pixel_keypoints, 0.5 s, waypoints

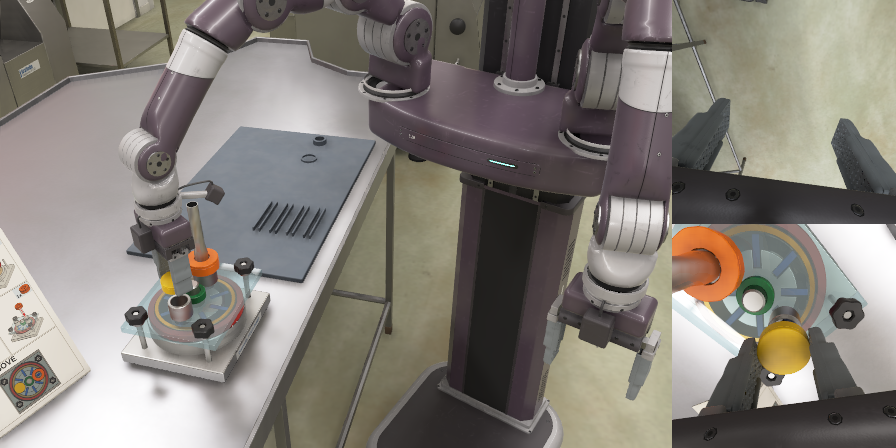R -259 87 1071, 4 83 56, 64 41 -65, 45. L 324 182 844, 3 82 57, 80 31 -51, 94. Base. Camera 1630, -3 -83 -56

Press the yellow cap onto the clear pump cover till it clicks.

R328507513334585509350609516 L772605500 B500500500
